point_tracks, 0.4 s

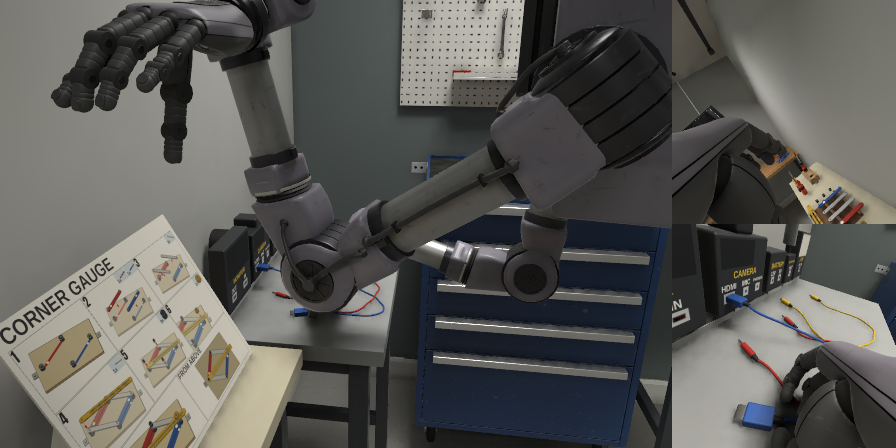R -52 186 1205, -37 88 30, 8 -30 95, 14, tips 15 27 108, 23 67 110, 5 44 74, -11 40 66, -27 38 59. L -168 -81 465, -28 95 -14, 34 24 91, 96, tips 15 12 123, 26 -105 124, 5 -106 125, -16 -106 122, -40 -102 103. Base. Camera 571, 0 -95 -32
0: (331.4, 262.2, 1.169)
1: (309.5, 314.3, 1.189)
2: (311.4, 307.3, 1.221)
3: (0.015, 0.027, 0.108)
4: (0.023, 0.067, 0.110)
5: (0.005, 0.044, 0.074)
6: (-0.011, 0.040, 0.066)
7: (-0.027, 0.038, 0.059)
10: (176.6, -6.8, 0.482)
11: (172.2, 149.3, 0.518)
12: (76.3, 92.3, 0.412)
13: (0.015, 0.012, 0.123)
14: (0.026, -0.105, 0.124)
15: (0.005, -0.106, 0.125)
16: (-0.016, -0.106, 0.122)
17: (-0.040, -0.102, 0.103)
base: (0.000, 0.000, 0.000)

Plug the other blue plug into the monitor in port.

0: (331.2, 265.5, 1.171)
1: (309.3, 317.3, 1.192)
2: (311.1, 310.4, 1.223)
3: (0.015, 0.028, 0.109)
4: (0.022, 0.065, 0.110)
6: (-0.012, 0.041, 0.065)
